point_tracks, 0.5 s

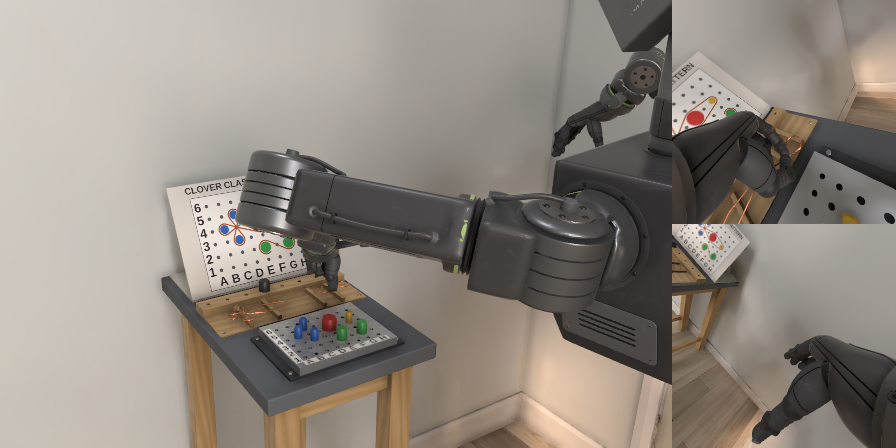R 476 -132 1329, -1 94 35, -67 -26 69, 81, tips 13 -10 103, 18 89 104, 3 90 105, -11 90 102, -24 88 86. L -4 118 1234, 10 92 38, 4 37 -93, 0, tips 15 -35 90, 17 -43 91, 6 -38 53, -9 -36 47, -19 -35 43. Base. Camera 1378, 1 -93 -35
0: (586.4, 94.1, 1.287)
1: (602.3, 160.8, 1.294)
2: (555.0, 150.7, 1.364)
3: (0.013, -0.010, 0.103)
4: (0.018, 0.089, 0.104)
5: (0.003, 0.090, 0.105)
6: (-0.011, 0.090, 0.102)
7: (-0.024, 0.088, 0.086)
10: (325.5, 227.3, 1.189)
11: (332.7, 290.6, 1.225)
12: (332.3, 285.5, 1.243)
13: (0.015, -0.035, 0.090)
14: (0.017, -0.043, 0.091)
15: (0.006, -0.038, 0.053)
16: (-0.009, -0.036, 0.047)
17: (-0.019, -0.035, 0.043)
base: (0.000, 0.000, 0.000)

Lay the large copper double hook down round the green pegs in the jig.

0: (586.4, 94.1, 1.286)
1: (602.2, 160.8, 1.294)
2: (555.0, 150.6, 1.364)
10: (341.3, 241.6, 1.127)
11: (344.4, 308.9, 1.159)
12: (344.0, 303.5, 1.178)
13: (0.016, -0.041, 0.086)
14: (0.017, -0.037, 0.088)
17: (-0.018, -0.035, 0.043)
